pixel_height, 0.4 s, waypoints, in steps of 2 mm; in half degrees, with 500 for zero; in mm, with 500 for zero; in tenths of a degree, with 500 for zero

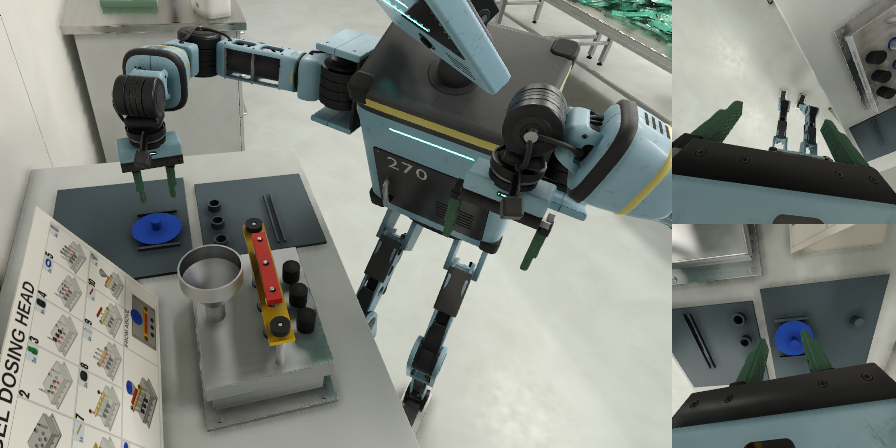R -304 639 797, 0 100 -2, -91 0 -41, 46. L 267 490 543, 1 100 1, -86 0 52, 110. Base. Camera 1612, 6 65 75, 100 -8 0

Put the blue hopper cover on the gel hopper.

R150202446501500500489 L486243561 B500500500
